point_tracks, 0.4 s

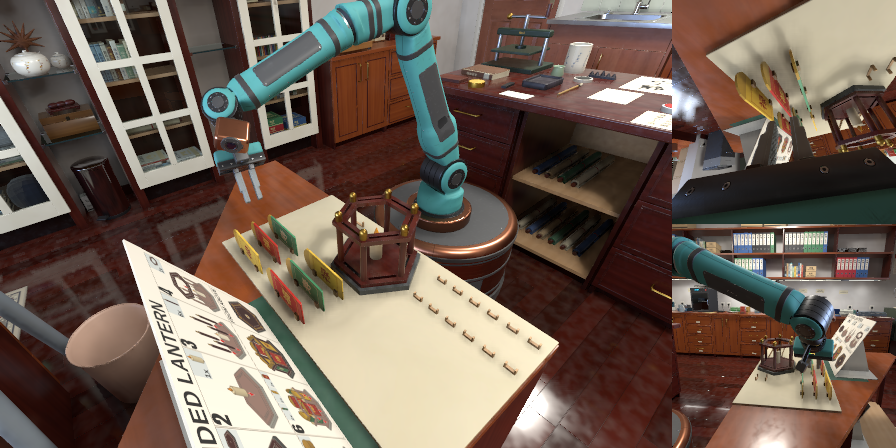R -200 -67 810, 33 94 -2, 89 -31 34, 18. Base. Camera 546, -5 -81 -58
0: (235.6, 148.6, 0.812)
1: (244.1, 197.5, 0.803)
2: (259.6, 193.0, 0.816)
base: (0.000, 0.000, 0.000)

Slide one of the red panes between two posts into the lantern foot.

0: (225.7, 166.6, 0.846)
1: (239.8, 211.5, 0.831)
2: (253.9, 205.9, 0.848)
